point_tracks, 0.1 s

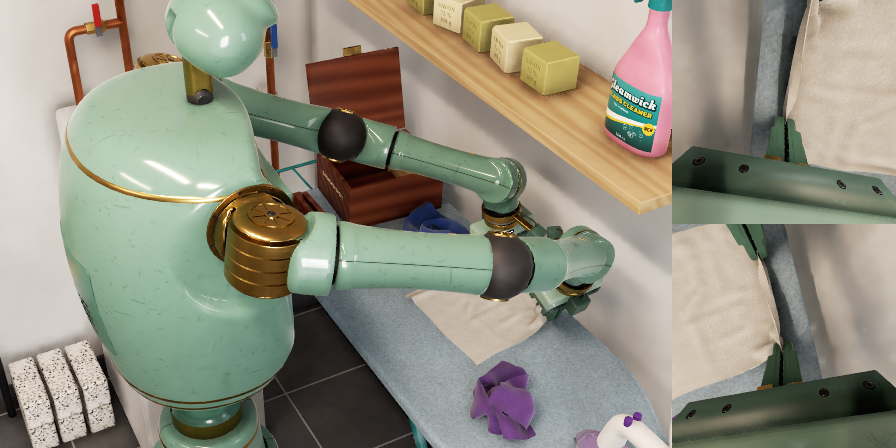R 383 155 1697, -5 51 86, 90 -36 26, 2. L 316 86 1802, 15 78 61, -89 37 -26, 2. Base. Camera 2016, -1 -82 -58
0: (569.2, 279.3, 1.594)
1: (546.6, 313.2, 1.694)
2: (557.0, 308.4, 1.700)
10: (501.0, 218.6, 1.729)
11: (498.5, 270.9, 1.799)
12: (508.7, 266.4, 1.804)
base: (0.000, 0.000, 0.000)

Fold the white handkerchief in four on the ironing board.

0: (569.4, 279.4, 1.594)
1: (547.2, 313.1, 1.694)
2: (556.7, 308.7, 1.699)
10: (501.3, 218.8, 1.729)
11: (493.8, 273.4, 1.796)
12: (513.9, 264.4, 1.808)
